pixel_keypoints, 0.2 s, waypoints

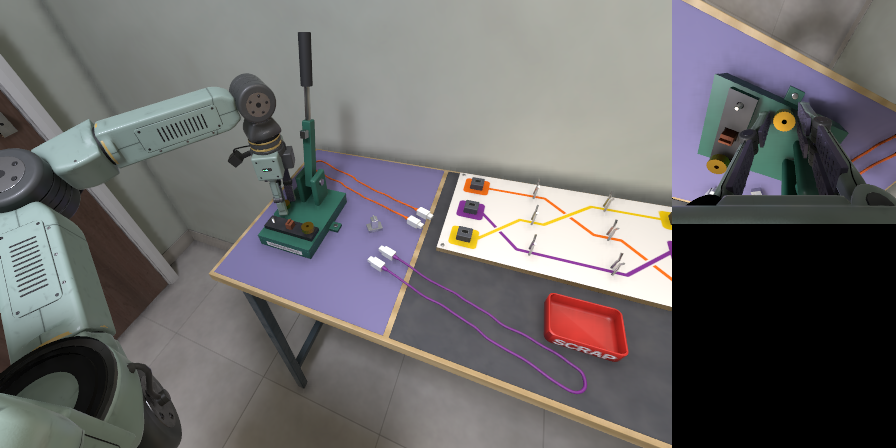R -121 -52 738, 11 70 71, 1 -71 70, 35. Camera 1328, -11 -70 -71

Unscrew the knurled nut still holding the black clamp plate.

R431386471443468471447442478
